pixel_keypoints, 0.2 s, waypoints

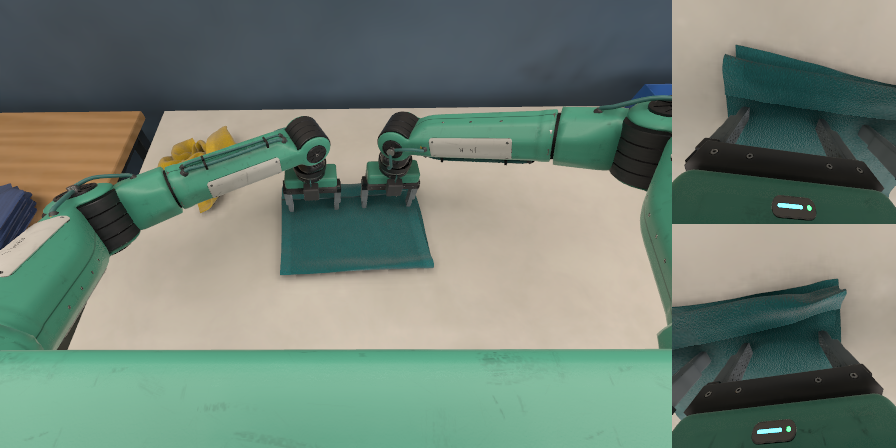R 124 -56 799, 0 54 84, 100 -4 2, 99. L -54 -47 793, 0 53 85, 100 -4 2, 99. Base. Head 0 57. Camera 666, 0 -54 -84

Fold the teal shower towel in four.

R555408510524460509572457509 L474414510501462509453466509 B500500500
